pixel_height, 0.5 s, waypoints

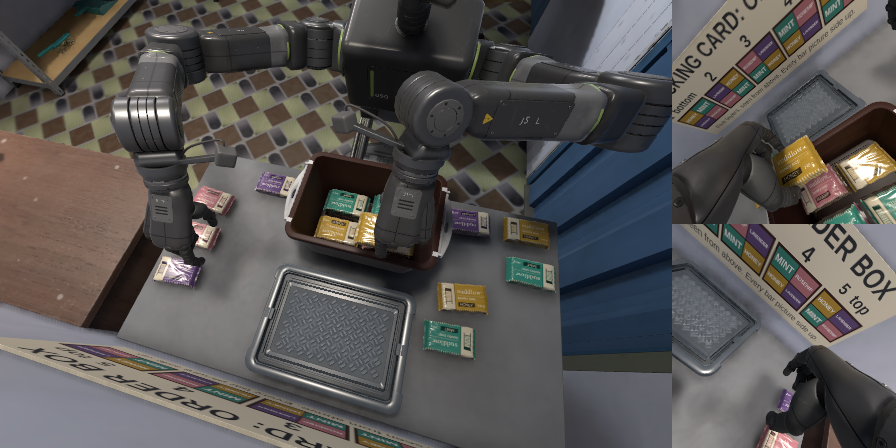R -257 500 205, 2 99 10, -18 11 -98, 38, tips 15 10 124, 15 83 125, 6 43 74, -10 41 66, -22 39 59. L 69 471 204, 5 99 16, 25 -17 95, 35, tips 14 -12 124, 15 -79 125, 7 -45 63, -10 -42 56, -22 -41 51. Base. Camera 666, -3 90 42, 100 4 0

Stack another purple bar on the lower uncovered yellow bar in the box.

R162264068501500500501t500499500i500500500m500500500l500500500 L345171182503502500485t502473495i503527494m500500500r500500500l501501501 B500500500
